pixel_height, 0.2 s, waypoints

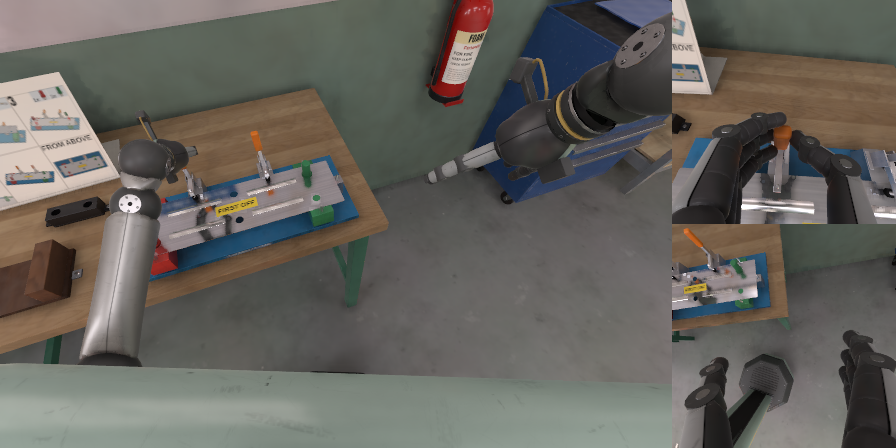R 218 339 322, -22 90 37, 94 10 32, 126, tips 0 -75 145, 23 74 147, 0 74 147, -23 74 147. L -396 519 538, -28 63 73, 93 0 36, 14, tips 0 15 144, 23 -7 143, 0 -17 148, -23 -14 146. Base. Camera 704, 0 84 54, 100 0 0

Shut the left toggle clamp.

R474167365 L175155185501500500486t500483492i500496502m500517494r500508496 B500500500
